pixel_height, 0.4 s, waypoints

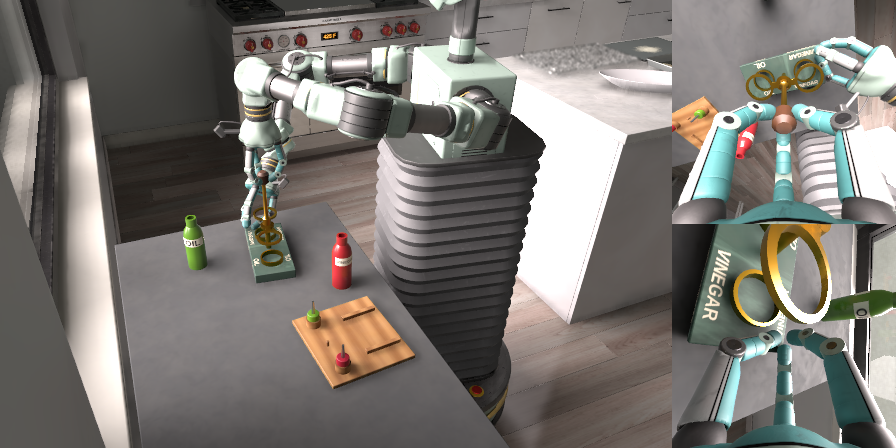R -229 839 1282, -29 63 -72, -92 -39 3, 9, tips 0 -12 146, 11 6 147, -11 7 147. L -172 650 1195, 0 100 0, -51 0 86, 21, tips 0 19 146, 16 -10 146, -15 -10 145. Base. Camera 880, 0 55 84, 100 0 0

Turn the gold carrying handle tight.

R249224035501501500504t500494503i500500500m500500500 L262175231500627500498t500477486i470518477m528517478 B500500500
